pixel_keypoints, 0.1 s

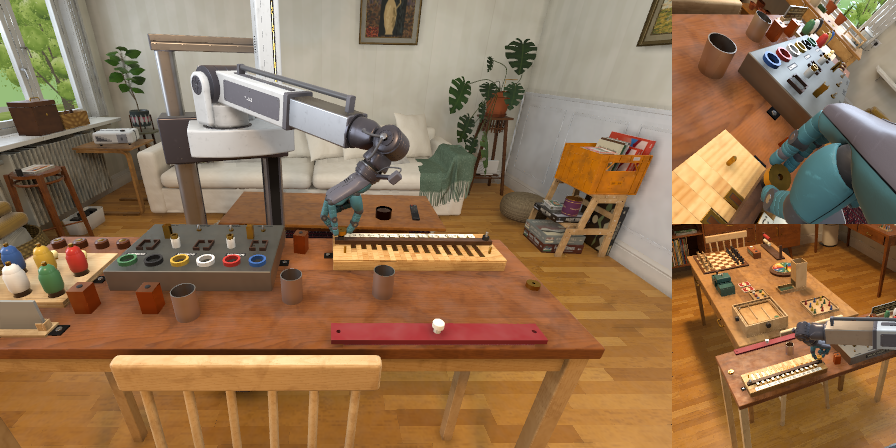R 13 11 790, -2 90 43, -99 5 -16, 21, tips 17 29 122, 25 63 123, 6 67 123, -8 28 65, -17 31 57. Base. Camera 426, 2 -90 -44

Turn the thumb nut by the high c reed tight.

R506435501513503512496509492t499500500i500501500m500502500r500500499l500500501 B500500500
